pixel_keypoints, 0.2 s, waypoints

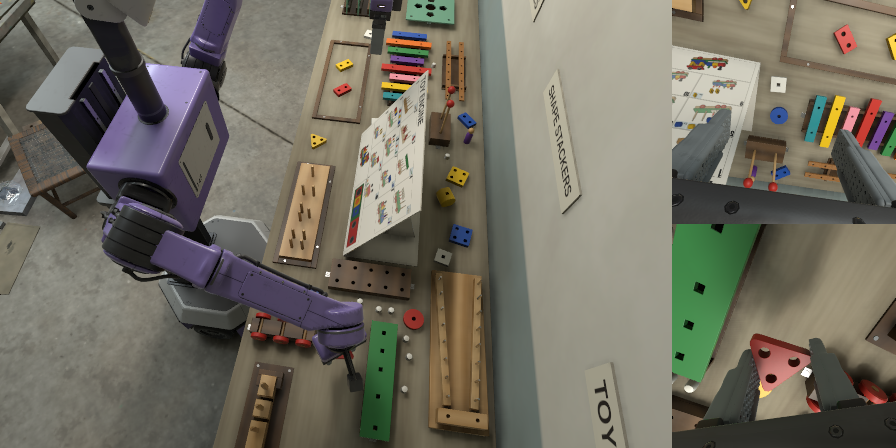R 6 270 856, -1 50 87, -88 41 -24, 47. L 107 -476 1018, -1 50 87, 14 -86 49, 94. Base. Camera 950, 1 -50 -87

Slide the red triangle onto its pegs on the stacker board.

R503610504512628503490649504 L546150501
